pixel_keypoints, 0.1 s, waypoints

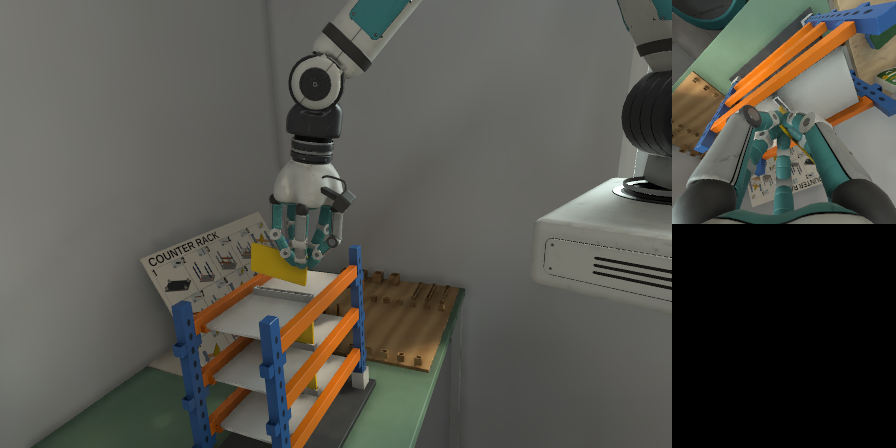R -50 50 647, -10 94 33, -91 -22 35, 9, tips 0 -14 146, 8 -4 147, 8 8 146, -8 10 145, -7 -3 147. Base. Camera 1368, -5 -96 -26

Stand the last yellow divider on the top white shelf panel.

R477440511475556509463551504t501506496i491504495m490490492r505495496l514501492 B501500500
